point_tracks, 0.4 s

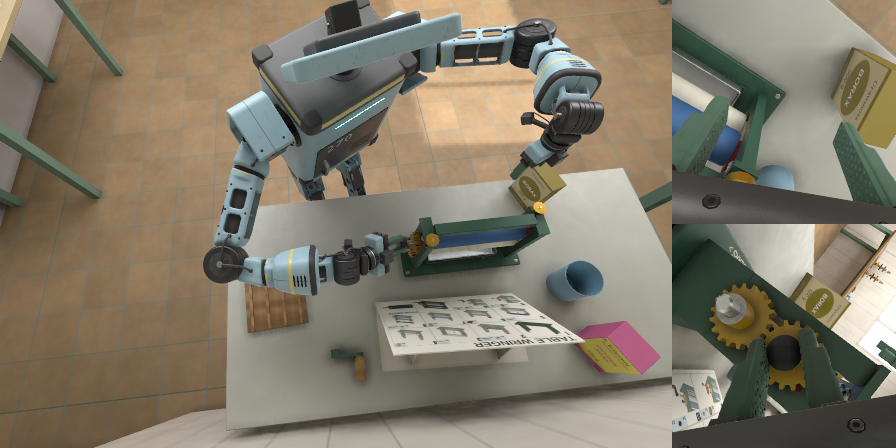R 190 58 970, 78 -27 56, -10 -95 -31, 24. L 530 -154 911, 3 37 93, 88 -45 15, 80. Base. Camera 1962, -2 -37 -93
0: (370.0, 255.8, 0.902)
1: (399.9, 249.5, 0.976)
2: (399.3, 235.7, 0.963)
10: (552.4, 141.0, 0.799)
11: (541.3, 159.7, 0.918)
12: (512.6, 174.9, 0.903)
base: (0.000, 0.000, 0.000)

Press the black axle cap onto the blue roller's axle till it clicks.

0: (373.4, 255.7, 0.902)
1: (402.7, 245.6, 0.972)
2: (402.5, 239.3, 0.966)
10: (552.5, 141.1, 0.799)
11: (541.3, 159.7, 0.918)
12: (512.6, 174.9, 0.903)
